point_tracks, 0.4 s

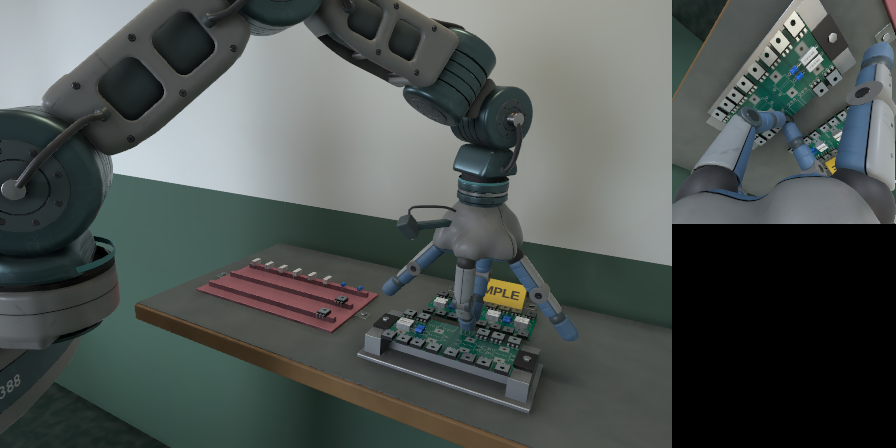R 181 121 625, 1 95 32, 51 -28 81, 2, tips 0 -10 157, 118 0 143, 0 10 157, -118 0 143. Base. Camera 341, 3 -96 -27
0: (477.6, 229.2, 0.586)
1: (467.3, 317.0, 0.616)
2: (471.8, 309.9, 0.634)
3: (0.000, -0.010, 0.157)
4: (0.118, 0.000, 0.143)
5: (0.000, 0.010, 0.157)
6: (-0.118, 0.000, 0.143)
base: (0.000, 0.000, 0.000)

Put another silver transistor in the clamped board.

0: (477.1, 232.7, 0.588)
1: (467.2, 319.8, 0.618)
2: (471.3, 313.1, 0.635)
3: (0.000, -0.008, 0.157)
5: (0.000, 0.007, 0.155)
